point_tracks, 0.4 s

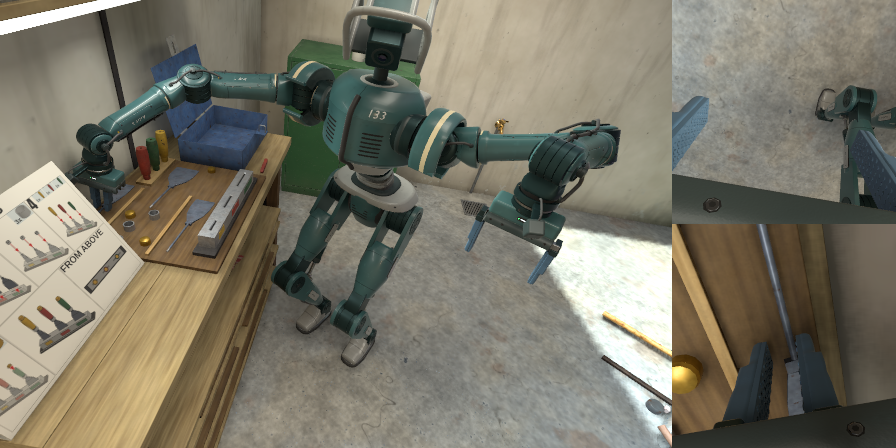R -650 -54 1047, -29 74 61, -95 -30 -9, 20. L 307 67 697, -13 78 61, -80 -45 40, 110. Base. Camera 1481, 13 -78 -61
0: (97.7, 168.2, 0.973)
1: (109.0, 205.9, 1.048)
2: (94.5, 201.5, 1.045)
10: (529.2, 206.8, 0.624)
11: (467.2, 242.4, 0.723)
12: (535.4, 276.7, 0.671)
base: (0.000, 0.000, 0.000)

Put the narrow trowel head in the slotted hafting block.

0: (98.1, 172.3, 0.980)
1: (109.1, 209.4, 1.055)
2: (94.9, 205.1, 1.052)
